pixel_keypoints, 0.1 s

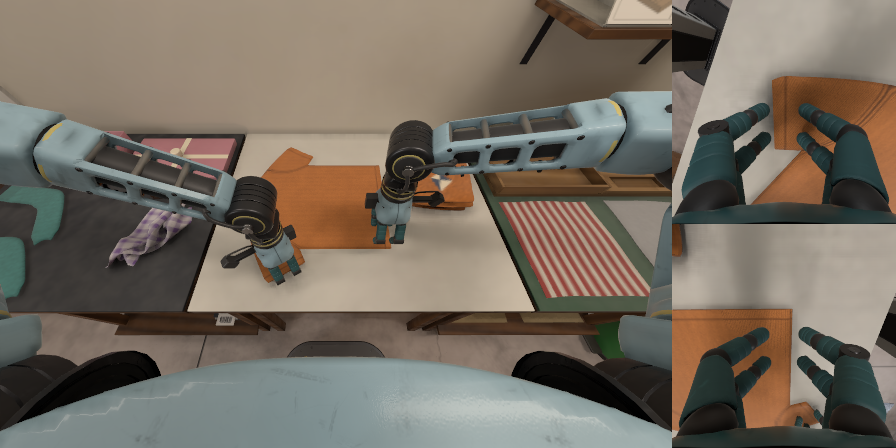R 109 14 515, 0 54 84, 0 84 -54, 30, tips 19 -23 131, 19 23 131, -19 23 131, -19 -23 131. L -124 94 518, 0 54 84, -53 -71 46, 29, tips 19 23 131, 19 -23 131, -19 -23 131, -19 23 131. Base. Head 0 57. Camera 513, 0 -54 -84

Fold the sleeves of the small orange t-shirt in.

R556468541543499535546530530t500500500i500500500m500500500r500500500 L433523506441546508451575503t500500500i500499500m500499500r500500500 B500500500
